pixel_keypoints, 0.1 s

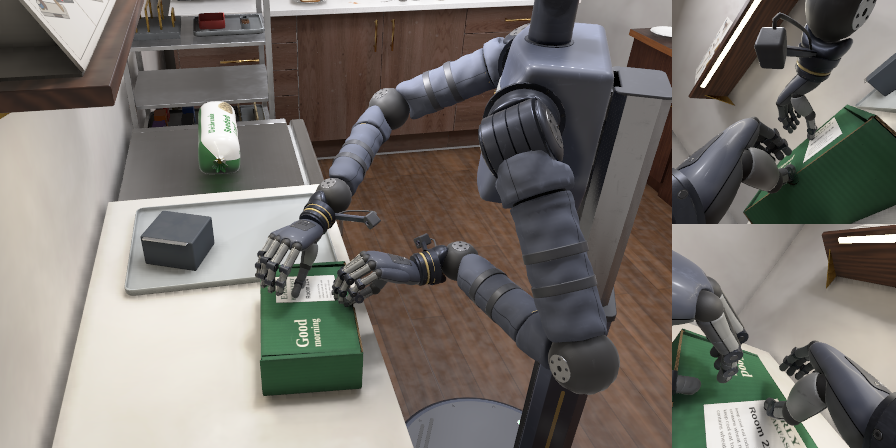R -91 116 1133, -31 95 -6, -37 -17 -91, 47, tips 21 16 124, 21 78 125, 4 78 125, -13 78 121, -28 80 109. L 15 130 1138, -73 67 10, 63 61 48, 14, tips 15 -33 124, 21 -61 125, 4 -62 126, -12 -62 122, -28 -64 109. Base. Camera 833, 1 -84 -54

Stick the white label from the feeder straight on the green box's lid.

R457503500445600503427594498t490494500i500500500m500500500r500500500l500500500 L555540501514617503499596499t502510502i500500500r500500500l500500500 B500500500
